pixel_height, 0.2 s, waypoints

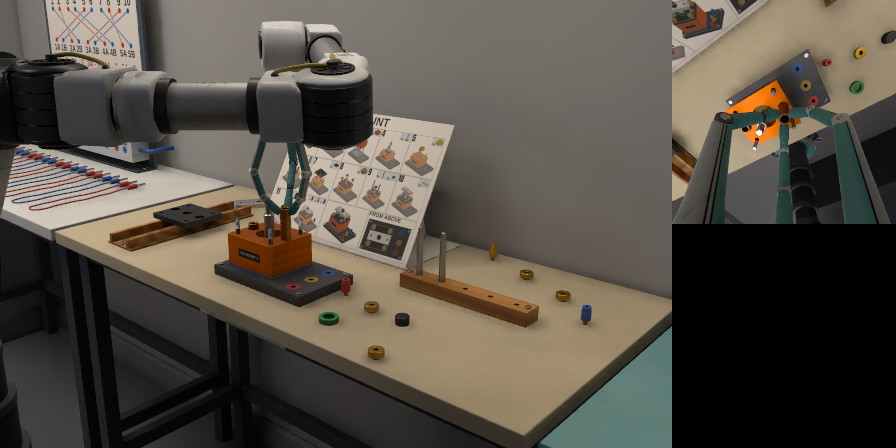R -96 388 1301, 0 100 -2, -23 -2 -97, 14, tips 0 -12 199, 12 7 199, -12 7 199. Base. Camera 532, 0 31 95, 100 1 0

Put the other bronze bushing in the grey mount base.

R285224111500500500486t500511497i483490493m516490493 B500500500
